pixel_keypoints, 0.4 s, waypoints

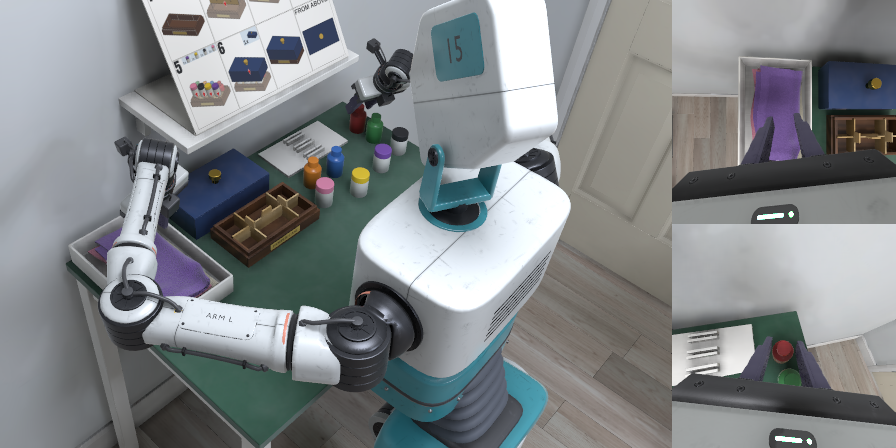R 60 -303 1903, -34 19 92, 88 -28 38, 44. L -355 11 1447, -23 46 86, 57 -65 50, 37. Base. Camera 1194, 8 -71 -70

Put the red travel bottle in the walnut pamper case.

R540297500513326501531319499 L319462500 B500500500
